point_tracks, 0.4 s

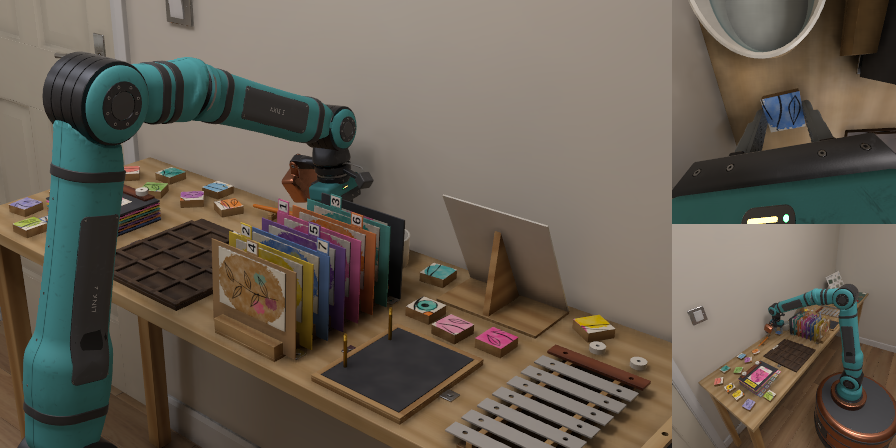R 7 26 1911, 9 93 35, -54 34 -77, 49. Camera 817, 0 -92 -40
0: (333.0, 178.2, 1.869)
1: (347.6, 230.2, 1.937)
2: (328.8, 242.4, 1.884)

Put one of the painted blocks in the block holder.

0: (318.2, 168.7, 1.863)
1: (333.1, 222.9, 1.924)
2: (313.8, 232.2, 1.882)
